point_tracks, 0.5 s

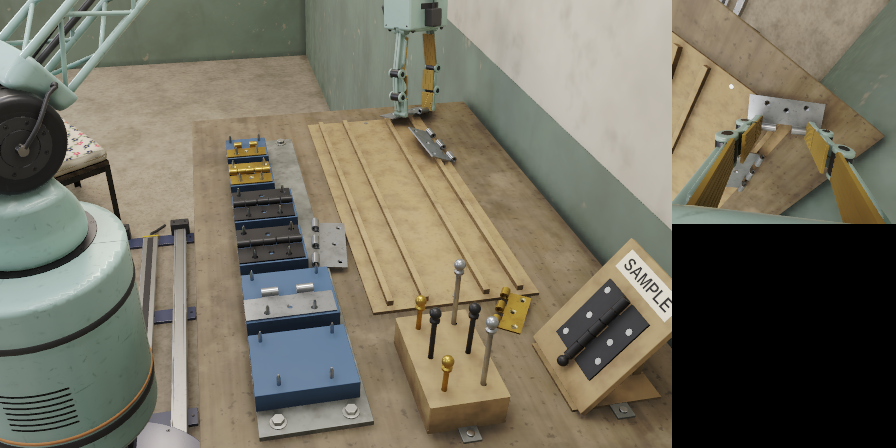R 178 -273 1525, 3 93 36, 77 -25 59, 75. Base. Camera 659, 1 -83 -56
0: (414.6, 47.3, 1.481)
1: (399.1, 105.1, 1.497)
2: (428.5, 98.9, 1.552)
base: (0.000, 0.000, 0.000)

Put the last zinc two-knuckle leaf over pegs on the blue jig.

0: (412.6, 34.3, 1.449)
1: (398.2, 93.3, 1.468)
2: (426.2, 87.9, 1.516)
